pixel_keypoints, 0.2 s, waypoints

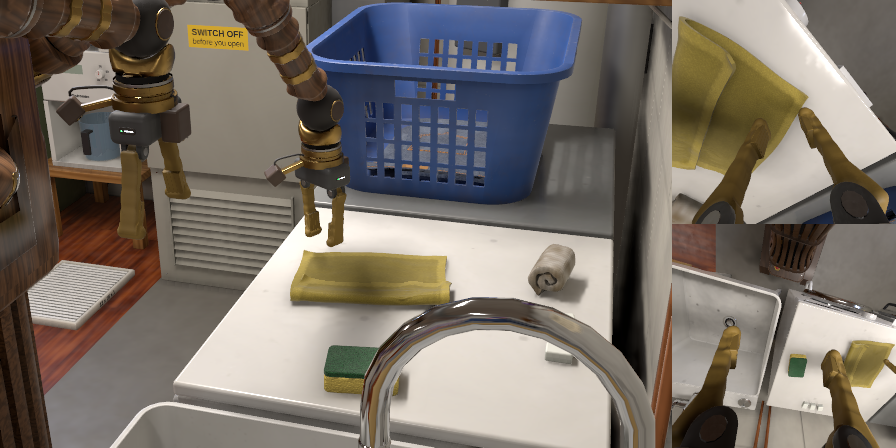R -204 -19 1008, 1 91 41, 28 -40 87, 100. L -20 12 1452, 2 91 41, -67 -29 68, 37. Camera 670, -1 -91 -42

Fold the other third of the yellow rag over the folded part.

R310321500295506500343445500 L470418514462512514484528514
